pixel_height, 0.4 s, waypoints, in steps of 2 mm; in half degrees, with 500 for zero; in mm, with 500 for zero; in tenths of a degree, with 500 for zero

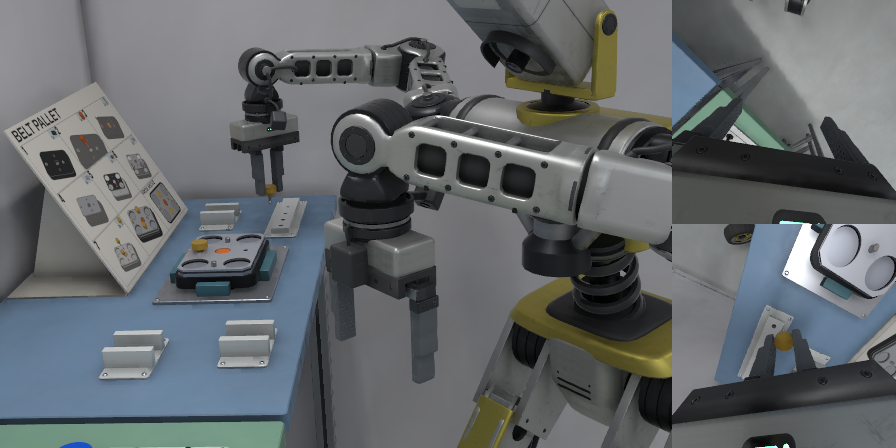R -141 429 1511, 0 100 1, -82 0 -58, 24. L 24 391 788, 0 100 0, 59 0 -81, 110. Base. Camera 1373, -2 32 95, 100 5 0

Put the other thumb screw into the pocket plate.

R257198472500439500476 L381345491 B500500500
